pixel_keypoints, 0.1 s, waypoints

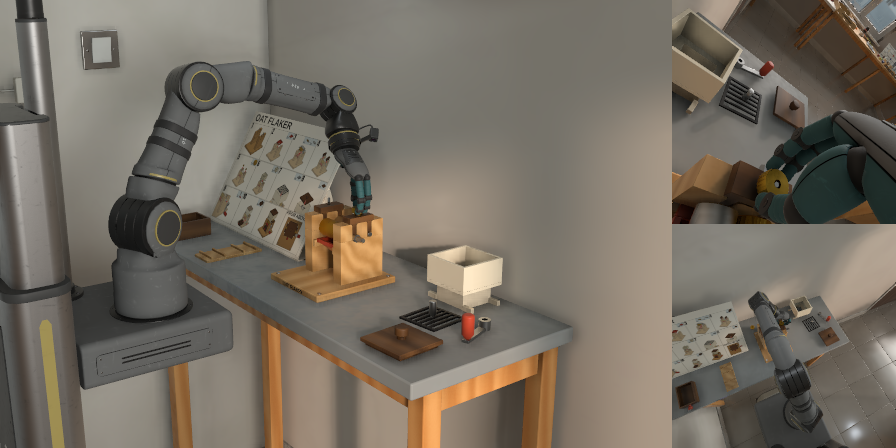R 45 -33 1710, 1 96 28, 27 27 -92, 18, tips 13 24 104, 20 54 105, 6 55 105. Base. Camera 610, -1 -96 -28

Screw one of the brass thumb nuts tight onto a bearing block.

R522384500522469501520478497t500498500i500501500m500501500 B501499500
